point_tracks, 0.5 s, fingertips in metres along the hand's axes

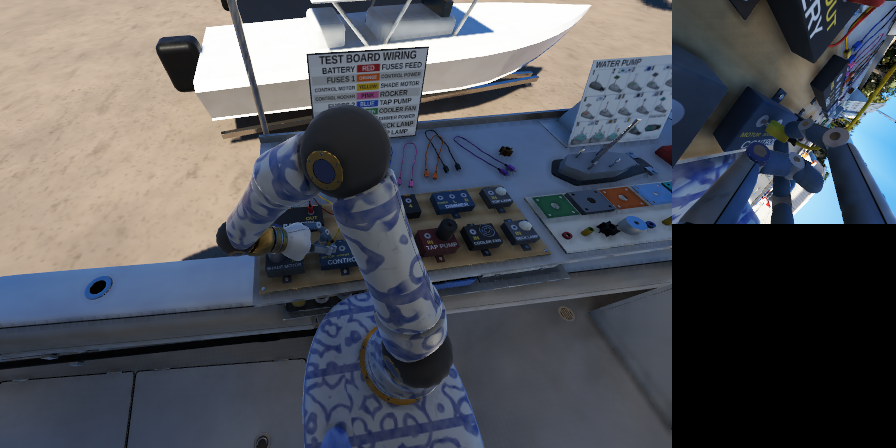R -18 53 666, 72 10 69, 57 -65 -50, 19, tips 0 28 101, 12 3 143, -12 3 143. Base. Head -8 55. Camera 649, 0 -58 -82
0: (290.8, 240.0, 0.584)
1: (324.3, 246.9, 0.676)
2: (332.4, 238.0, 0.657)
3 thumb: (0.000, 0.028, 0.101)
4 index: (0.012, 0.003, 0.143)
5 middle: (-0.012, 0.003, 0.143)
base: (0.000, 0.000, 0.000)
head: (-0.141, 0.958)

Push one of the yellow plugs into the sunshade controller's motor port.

0: (286.7, 238.8, 0.575)
1: (319.6, 247.4, 0.668)
2: (325.4, 241.9, 0.658)
4 index: (-0.006, 0.000, 0.134)
5 middle: (0.006, -0.001, 0.134)
head: (-0.141, 0.955)
